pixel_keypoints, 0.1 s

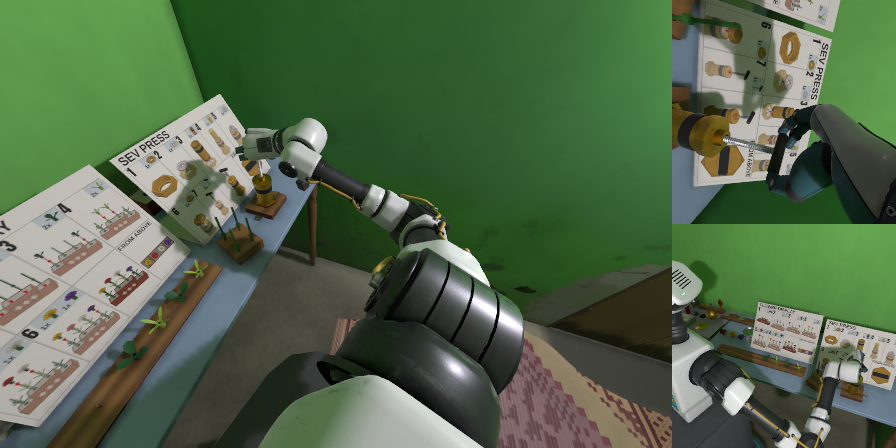R -224 -206 701, -33 -24 91, -94 16 -29, 45, tips 15 18 124, 25 85 125, 7 72 125, -10 43 56, -22 42 51. Base. Head -56 47. Camera 624, 7 -65 -75

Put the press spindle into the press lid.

R424392503430393500413395506t502517496i497482498m501501501r500499500l501500500 B500500500
